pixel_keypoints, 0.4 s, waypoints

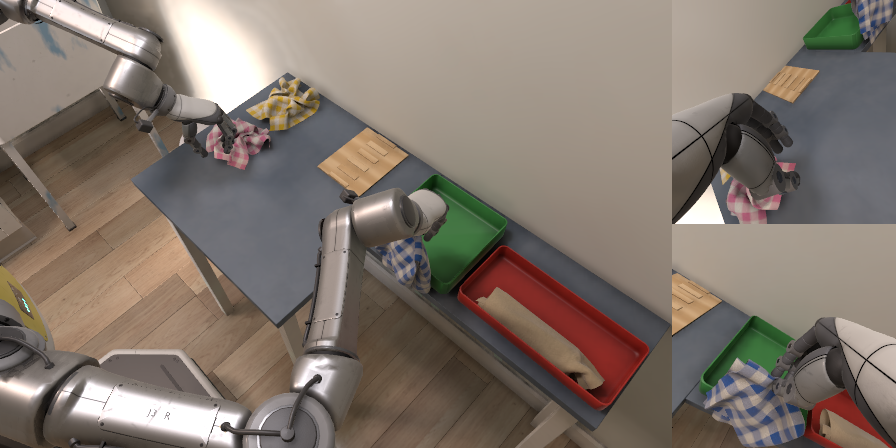R 150 11 987, 5 48 87, 72 -62 31, 0, tips 18 46 133, 26 61 135, 6 61 134, -11 57 131. L -271 -167 1160, 9 61 78, -94 30 -13, 33, tips 15 -26 134, 25 -75 135, 7 -76 135, -11 -76 131. Base. Camera 968, -7 -56 -83

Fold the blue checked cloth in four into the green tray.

R594454536584508531592496533t502520491i497486495m500494498r500501500 L363324500365393500391381500t500500500i500500500m500500500r500500500 B500500500
